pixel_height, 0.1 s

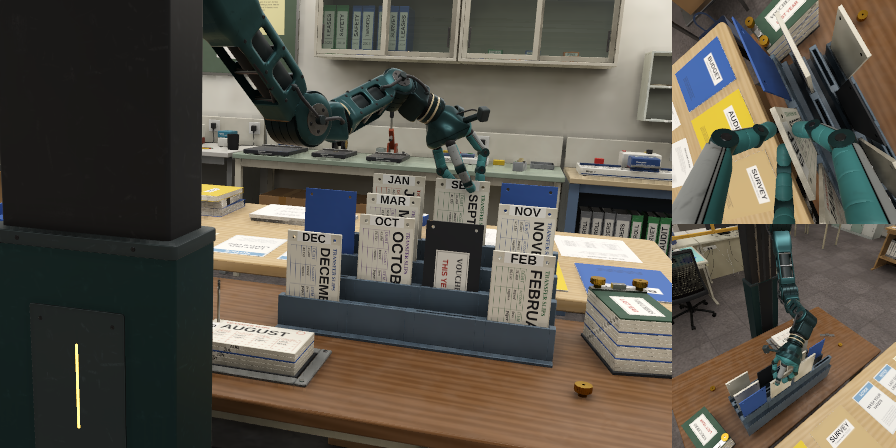R 274 171 1360, 46 89 -3, -86 43 -29, 23, tips 0 -19 153, 17 10 153, -17 10 153. Base. Camera 461, 1 19 98, 100 -4 0

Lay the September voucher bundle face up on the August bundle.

R469182290500500500489t500505500i495497500m505497500 B500500500
